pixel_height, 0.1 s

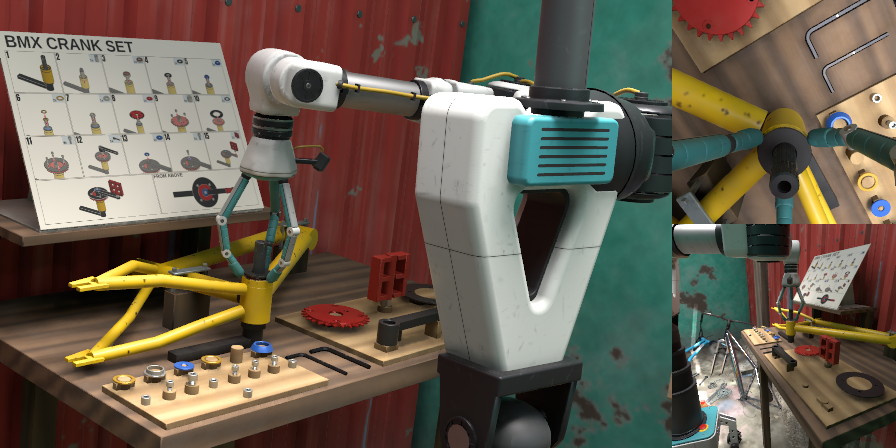R -72 413 1482, 0 100 0, -22 0 -98, 43, tips 0 -27 200, 24 15 200, -24 14 200. Base. Camera 531, 2 22 98, 99 -11 0

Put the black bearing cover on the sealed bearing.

R258269119500500500497t500502500i499499500m501500500 B500500500
